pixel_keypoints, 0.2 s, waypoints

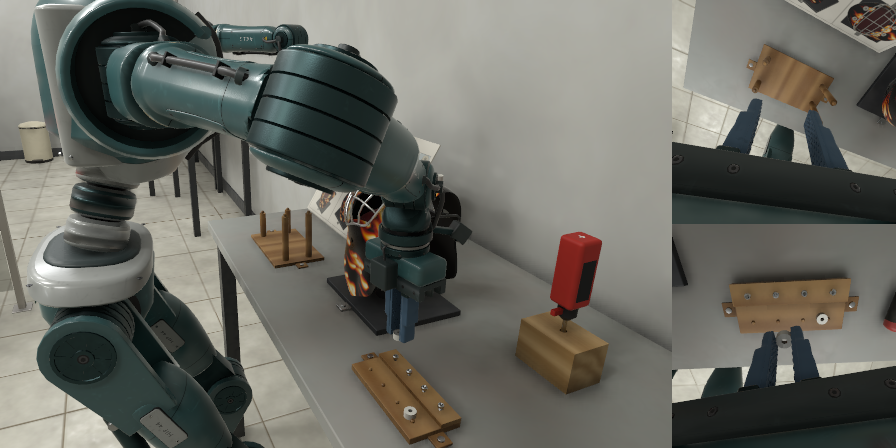R 90 145 700, 0 94 35, 57 29 -77, 16. L -101 -211 1178, -1 94 35, 59 29 -76, 46. Base. Camera 489, 2 -94 -35

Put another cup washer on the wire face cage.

R567475495557593486568601506 L455286500 B500500500
